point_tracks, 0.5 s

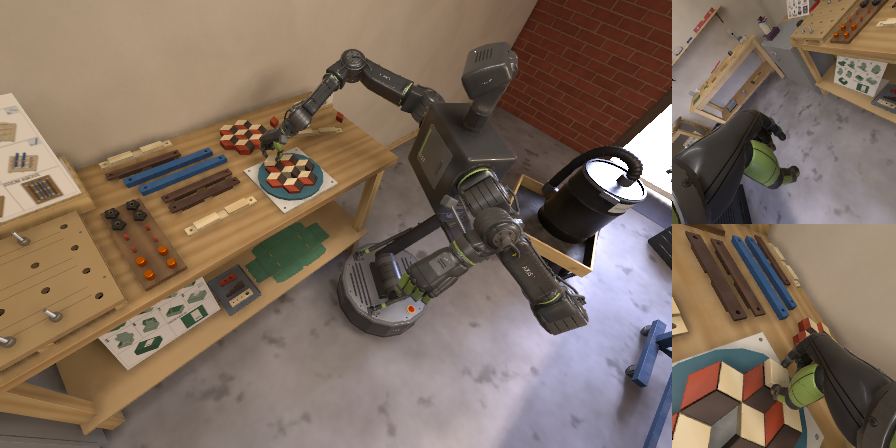R -252 -262 1196, -13 61 78, -95 -31 8, 17, tips 15 25 124, 15 69 125, 7 45 63, -10 43 56, -22 41 51. L 171 144 691, -15 60 78, 88 -27 38, 29, tips 14 -16 124, 15 -77 125, 6 -44 74, -10 -41 66, -21 -39 59. Base. Camera 889, 14 -60 -79
0: (269.6, 130.0, 1.102)
1: (275.1, 157.3, 1.194)
2: (266.3, 154.6, 1.197)
3: (0.015, 0.025, 0.124)
4: (0.015, 0.069, 0.125)
5: (0.007, 0.045, 0.063)
6: (-0.010, 0.043, 0.056)
7: (-0.022, 0.041, 0.051)
10: (431.6, 259.7, 0.597)
11: (419.1, 282.8, 0.700)
12: (401.9, 290.5, 0.682)
13: (0.014, -0.016, 0.124)
14: (0.015, -0.077, 0.125)
15: (0.006, -0.044, 0.074)
16: (-0.010, -0.041, 0.066)
17: (-0.021, -0.039, 0.059)
base: (0.000, 0.000, 0.000)

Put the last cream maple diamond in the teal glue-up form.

0: (270.2, 133.8, 1.114)
1: (273.9, 160.0, 1.207)
2: (268.7, 158.4, 1.209)
3: (0.015, 0.037, 0.122)
4: (0.017, 0.057, 0.122)
7: (-0.021, 0.041, 0.052)
10: (431.5, 259.8, 0.597)
11: (419.1, 282.9, 0.700)
12: (401.9, 290.6, 0.682)
13: (0.015, -0.015, 0.124)
16: (-0.010, -0.041, 0.065)
17: (-0.022, -0.040, 0.058)
